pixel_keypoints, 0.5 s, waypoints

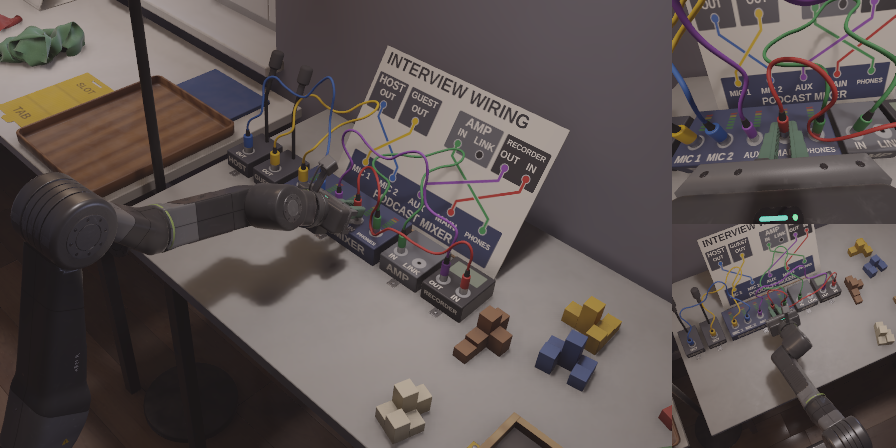R 34 -28 1421, 59 0 81, 71 48 -52, 13. Base. Camera 974, 4 -76 -65

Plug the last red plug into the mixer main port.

R478487509512485506520493511 B500500500
